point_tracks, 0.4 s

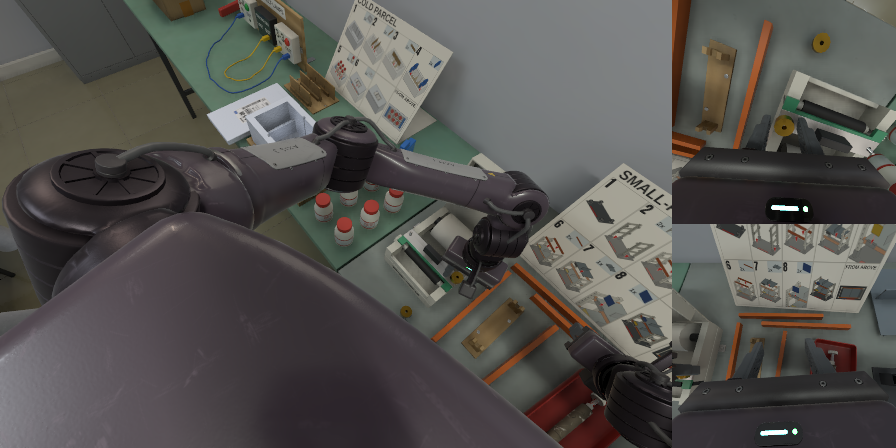R 456 211 533, 47 -2 88, 70 62 -35, 59. L 281 125 704, 0 49 87, -79 -53 30, 38. Base. Camera 767, 0 -49 -87
0: (619.7, 374.8, 0.427)
1: (573.0, 326.7, 0.547)
2: (618.0, 361.1, 0.519)
10: (477.2, 256.4, 0.599)
11: (444.9, 269.6, 0.713)
12: (467.7, 284.2, 0.695)
base: (0.000, 0.000, 0.000)

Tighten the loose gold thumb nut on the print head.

0: (619.7, 374.7, 0.427)
1: (573.0, 326.6, 0.547)
2: (618.0, 361.0, 0.519)
10: (477.1, 256.1, 0.600)
11: (451.4, 274.4, 0.707)
12: (460.6, 278.5, 0.702)
